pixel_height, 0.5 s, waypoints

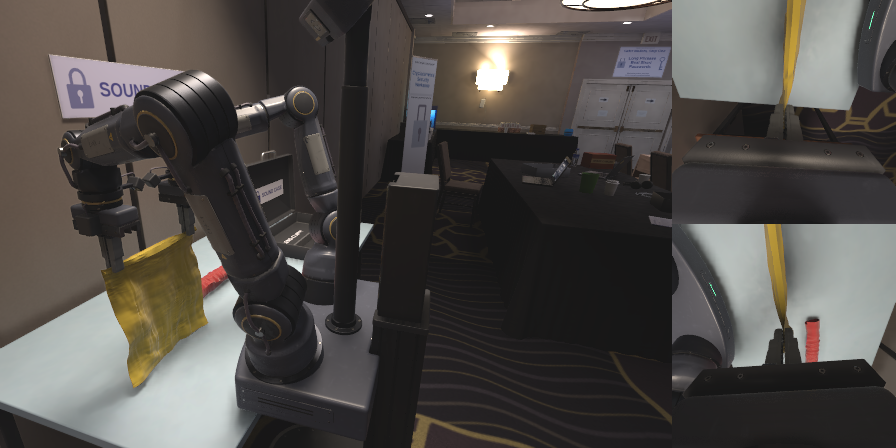R -360 320 820, 0 100 0, -96 0 29, 2. L -423 320 619, 0 100 0, 96 0 -29, 2. Base. Camera 615, 1 33 94, 100 -4 0

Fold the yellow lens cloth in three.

R186222314500501500498 L112255315500500500498 B500500500
